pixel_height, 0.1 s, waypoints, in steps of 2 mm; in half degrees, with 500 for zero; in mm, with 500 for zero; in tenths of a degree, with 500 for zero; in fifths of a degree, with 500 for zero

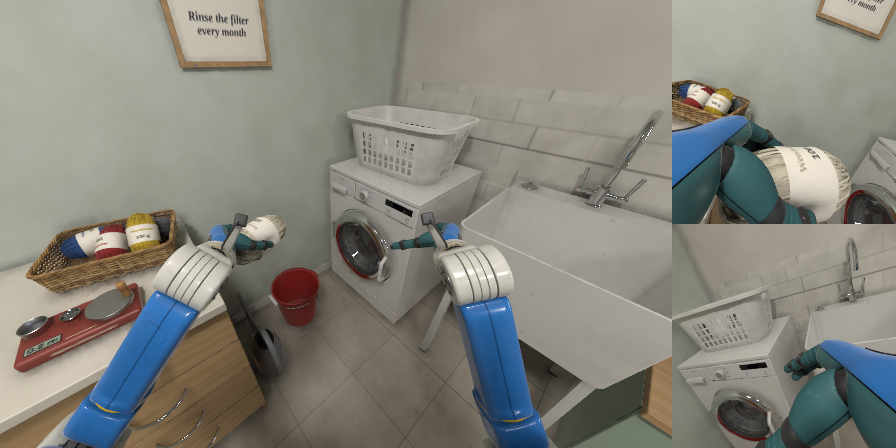R 179 332 431, -46 53 71, 84 0 55, 96, tips 15 -12 123, 21 106 124, 4 106 125. L -185 333 428, 46 53 71, 84 0 -55, 58, tips 15 -7 124, 21 -79 125, 3 -79 126. Base. Head 0 34. Camera 1342, 0 57 82, 100 0 0

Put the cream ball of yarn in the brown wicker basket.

R414236505500500500500t500500500i500500500m500500500 L254237505500500500485t501489500i499506499m501505499 B554542619 E498500
